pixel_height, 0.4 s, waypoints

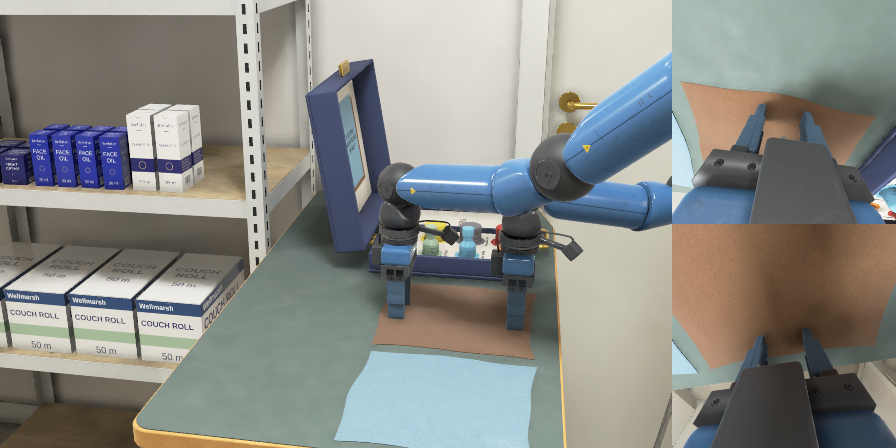R 297 647 1343, 0 100 0, 23 0 97, 51. L 99 646 1394, 0 100 0, 23 0 97, 50. Base. Camera 661, -1 33 94, 100 2 0

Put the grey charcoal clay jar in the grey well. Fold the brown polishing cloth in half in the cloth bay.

R515315013500500500499 L398304014 B500500500
